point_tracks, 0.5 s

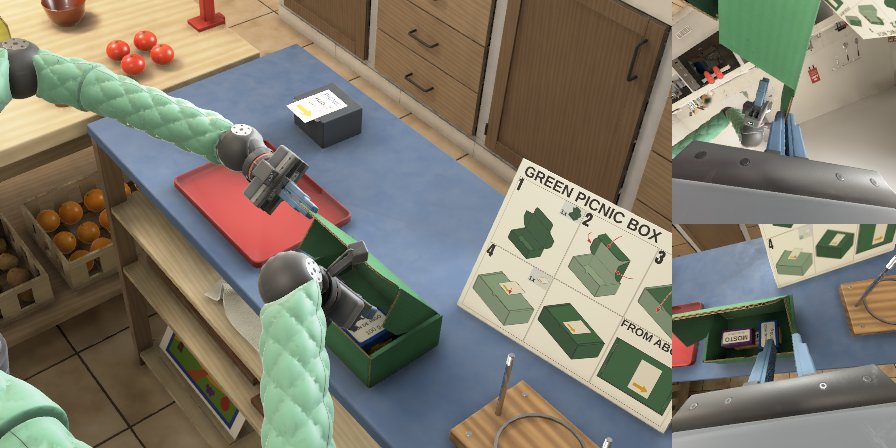R 40 128 1422, 50 23 84, 68 50 -54, 24. L -47 -25 1540, 61 54 -57, 63 -77 -6, 2. Base. Camera 1260, 2 -73 -68
0: (321.7, 292.5, 1.321)
1: (351.0, 297.4, 1.434)
2: (370.4, 312.8, 1.410)
10: (267.1, 172.0, 1.609)
11: (311.5, 203.2, 1.539)
12: (303.4, 213.2, 1.540)
base: (0.000, 0.000, 0.000)

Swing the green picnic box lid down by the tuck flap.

0: (320.5, 257.2, 1.297)
1: (319.2, 278.7, 1.416)
2: (358.9, 286.4, 1.396)
10: (260.9, 182.1, 1.613)
11: (303.1, 213.8, 1.540)
12: (298.6, 223.9, 1.548)
